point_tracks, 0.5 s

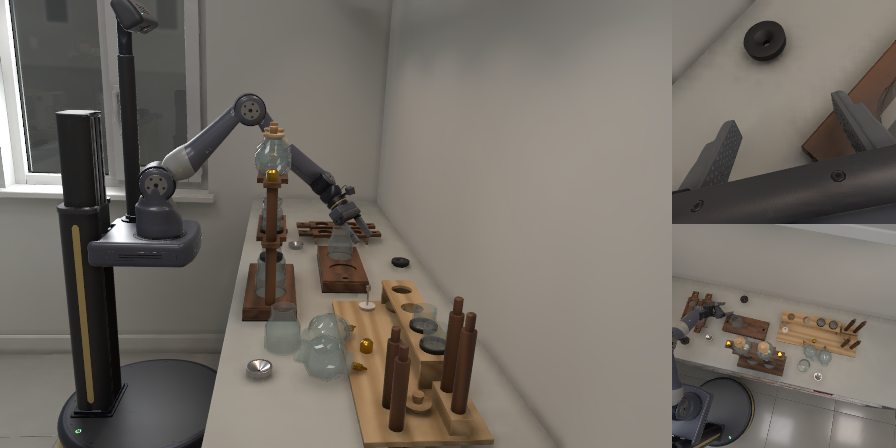R 86 41 1690, 58 80 -15, -50 21 -84, 82. Base. Camera 1399, 5 -96 -28
0: (339.7, 206.5, 1.708)
1: (367.8, 232.0, 1.733)
2: (353.8, 239.1, 1.647)
base: (0.000, 0.000, 0.000)

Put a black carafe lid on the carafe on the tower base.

0: (368.0, 212.5, 1.662)
1: (393.4, 239.7, 1.701)
2: (382.8, 247.9, 1.612)
